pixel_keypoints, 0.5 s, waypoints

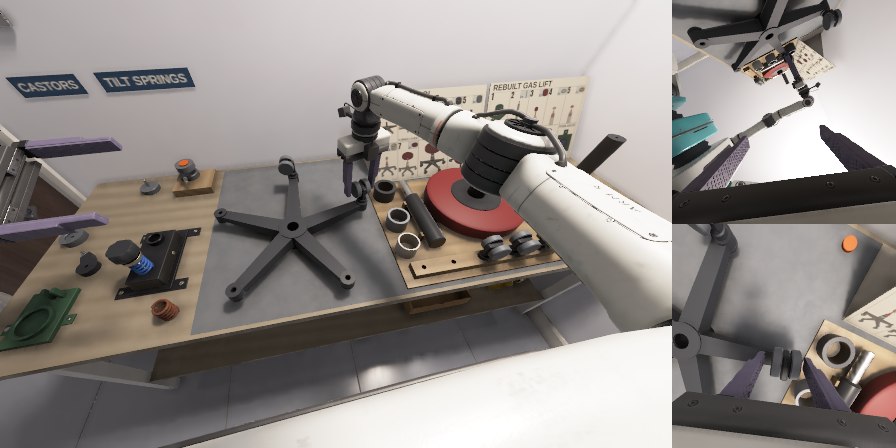R 70 -109 674, 0 64 77, 89 -35 29, 70. L -367 -70 350, 98 -16 13, -19 -91 36, 128. Base. Head -12 50. Camera 555, 0 -64 -77

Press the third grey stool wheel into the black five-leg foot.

R541361395519428414549419406 L177448500 B500500500 E501500
